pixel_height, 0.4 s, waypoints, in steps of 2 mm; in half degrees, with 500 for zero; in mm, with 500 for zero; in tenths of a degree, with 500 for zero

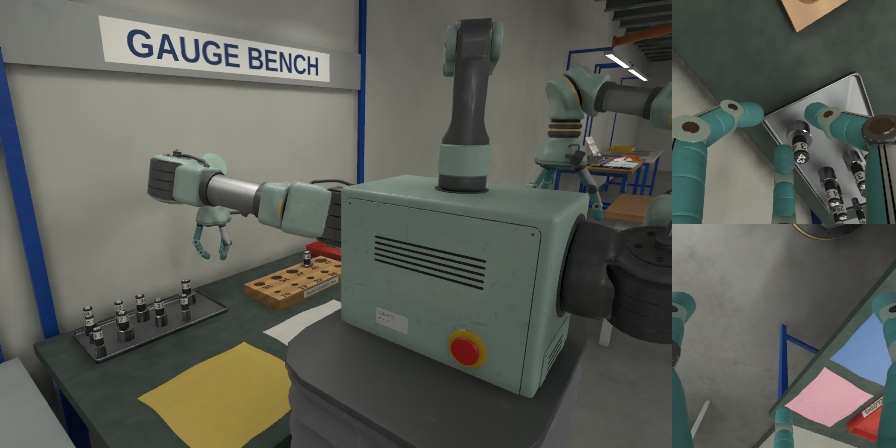R 466 191 832, 0 100 0, -75 0 66, 142, tips 0 -82 147, 71 41 147, -71 41 147. L -342 378 1077, 1 100 1, 75 0 -66, 39, tips 0 28 146, 24 -14 146, -23 -14 146. Base. Camera 1372, 0 26 97, 100 0 0

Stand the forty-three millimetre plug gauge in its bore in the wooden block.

R552207591 L184264489500500500501t500500500i501499500m499500499 B500500500
